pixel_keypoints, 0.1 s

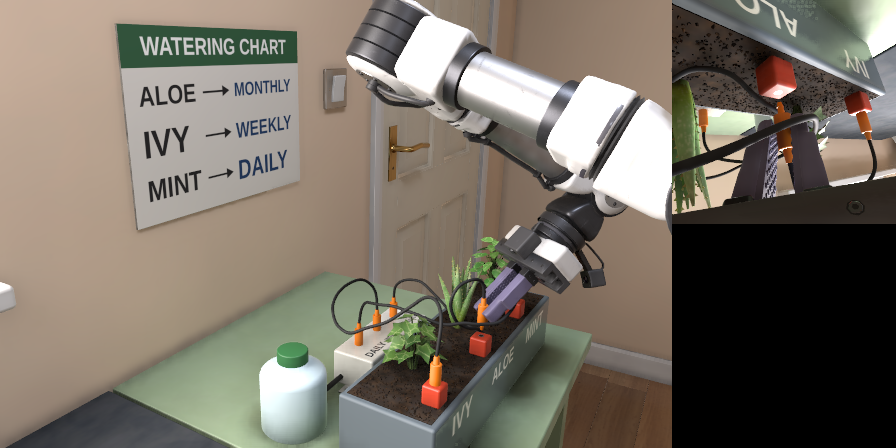R 208 116 791, -68 73 -1, 30 26 -92, 12. Base. Camera 492, 0 -96 -29

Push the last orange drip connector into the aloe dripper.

R710534501646625494654633509 B500500500
